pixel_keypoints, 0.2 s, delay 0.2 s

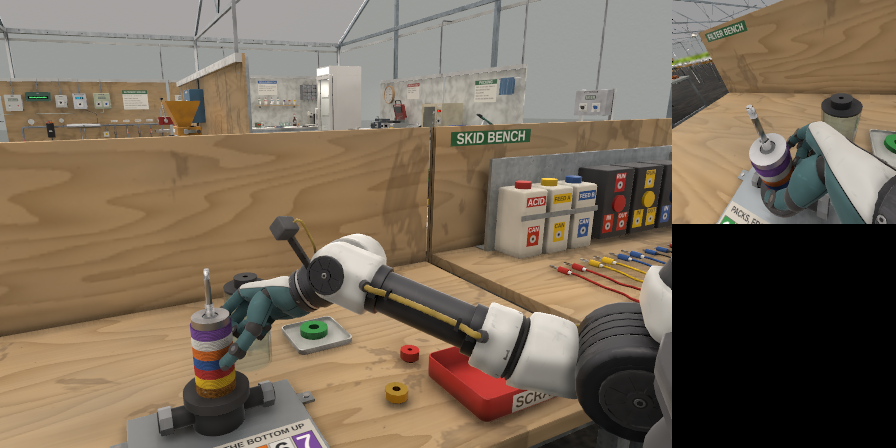R -160 168 632, -63 76 -20, -51 -20 84, 42, tips 15 7 125, 15 86 126, 6 44 75, -10 40 66, -21 39 59. Base. Camera 413, -1 -97 -24

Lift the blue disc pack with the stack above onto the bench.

R438582498387697503376671494t500503500i500494500m500500499r500500500l500500500 B500500500
